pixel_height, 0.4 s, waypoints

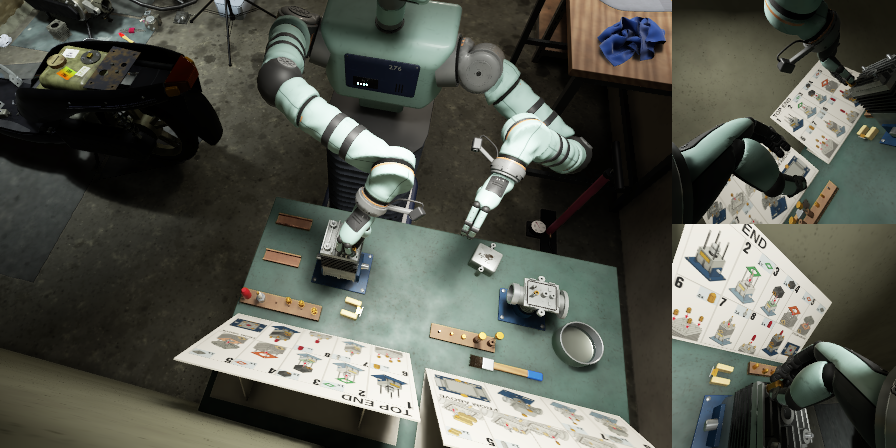R 28 764 341, 0 100 1, -77 0 -64, 3, tips 12 31 104, 21 46 106, 5 46 105. L 265 727 373, -23 90 -37, 46 43 78, 37, tips 12 -14 105, 17 -64 105, 4 -64 106. Base. Camera 969, -1 89 46, 100 1 0

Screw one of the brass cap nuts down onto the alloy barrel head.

R352247206499551501505t500498500i500503500m500503500 L468225242500500500501t500501500i500501500m500501500 B500499500
